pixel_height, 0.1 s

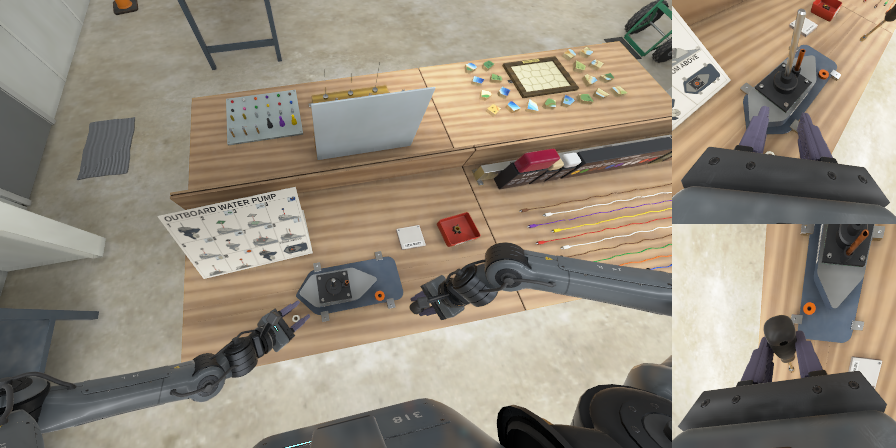R 245 740 37, -28 95 -14, -45 0 89, 33. L -111 798 19, 58 64 50, 65 0 -76, 42. Base. Head -12 69. Camera 966, 0 93 36, 100 0 0

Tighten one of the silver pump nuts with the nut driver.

R407298247492516522467 L299311168 B500500500
